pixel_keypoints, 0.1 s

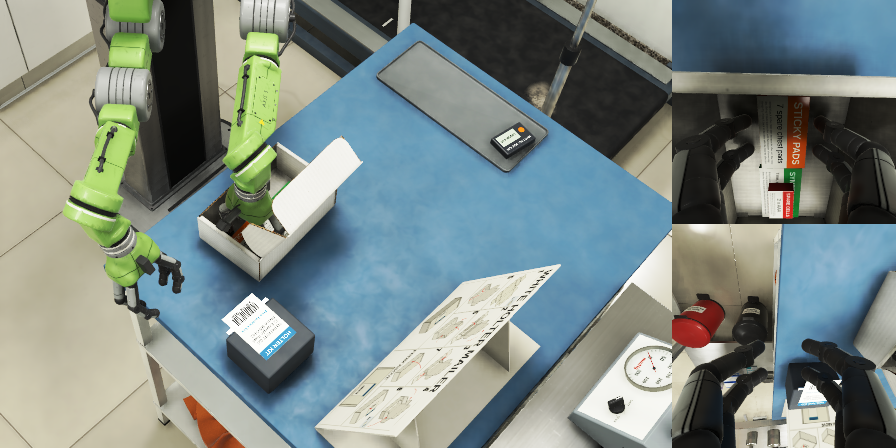R -317 127 1639, 26 62 74, 60 -71 38, 40, tips 18 -28 146, 18 28 147, -18 28 147, -18 -28 147. L -168 16 1827, -7 53 85, -78 -55 28, 69, tips 19 40 147, 18 -44 146, -18 -43 146, -18 43 146. Base. Camera 1581, 7 -53 -84

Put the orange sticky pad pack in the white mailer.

R294545500310625499334584501t500500500i500500500m500500500r500500500 L414448484400481485431516485t500500500i500503501m500502500r500498500 B500500500
